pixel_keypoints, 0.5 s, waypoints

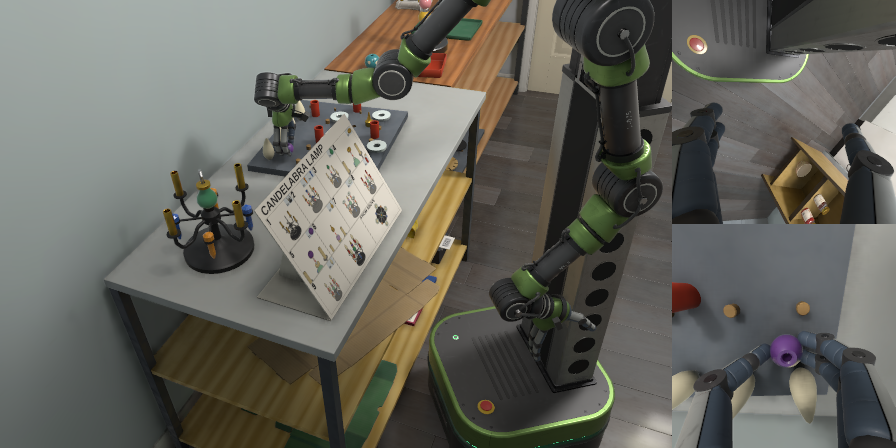R -145 -232 1867, 8 78 62, -29 62 -73, 28, tips 0 -22 145, 12 23 147, -12 23 147. L 550 281 1508, 45 65 61, 87 -46 -16, 126, tips 0 75 145, 12 -74 147, -12 -74 147. Base. Camera 1810, -7 -78 -62

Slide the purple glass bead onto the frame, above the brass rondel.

R428300454435352454434361458t500509497i500493498m500492497 L712629500 B500500500
